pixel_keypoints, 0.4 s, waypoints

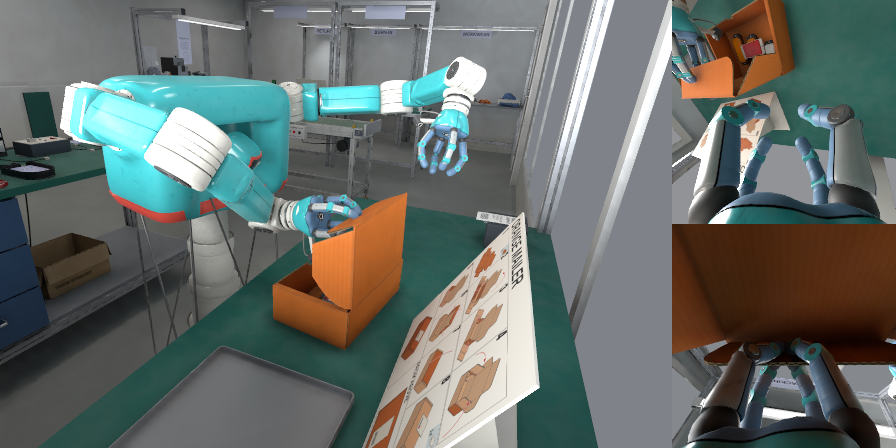R 35 -12 731, 85 4 -53, 27 -89 37, 3, tips 0 -8 123, 8 0 123, 0 9 122, -9 0 123. L 228 -127 885, -30 95 -4, -10 1 100, 46, tips 0 30 123, 29 0 123, 0 -29 123, -29 0 123. Base. Camera 475, 5 -93 -37

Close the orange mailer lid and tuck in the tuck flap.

R464493506513509506518488509t500483500i512500497m500512499r488500498 L616339499593419518610409480t500519500i520500500m500481500r480500500 B500500500
